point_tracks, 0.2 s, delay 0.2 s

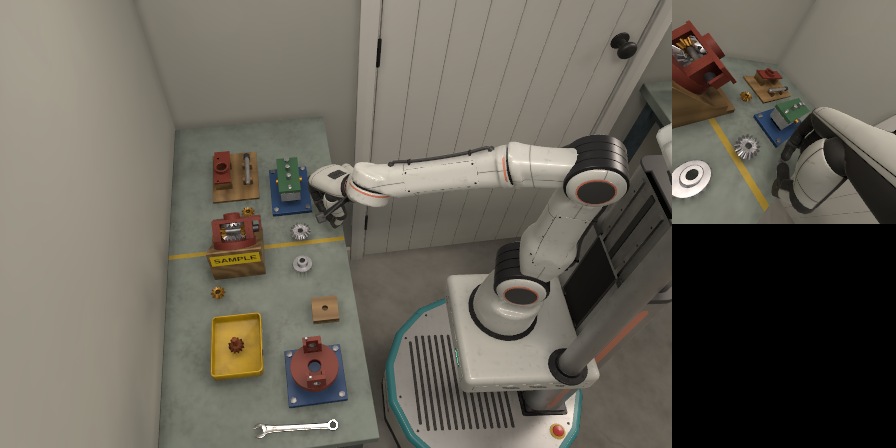R -25 -24 1378, -3 56 83, -54 -71 46, 0, tips 24 51 155, 26 78 157, 10 64 89, -15 61 79, -31 59 72. Base. Camera 1147, 0 -59 -81
0: (325.9, 184.5, 1.278)
1: (327.3, 216.5, 1.373)
2: (323.1, 210.9, 1.382)
3: (0.024, 0.051, 0.155)
4: (0.026, 0.078, 0.157)
5: (0.010, 0.064, 0.089)
6: (-0.015, 0.061, 0.079)
7: (-0.031, 0.059, 0.072)
base: (0.000, 0.000, 0.000)

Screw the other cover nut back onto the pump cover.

0: (314.2, 164.4, 1.255)
1: (316.8, 198.4, 1.350)
2: (310.4, 194.2, 1.357)
3: (0.025, 0.058, 0.151)
4: (0.027, 0.072, 0.153)
5: (0.010, 0.063, 0.089)
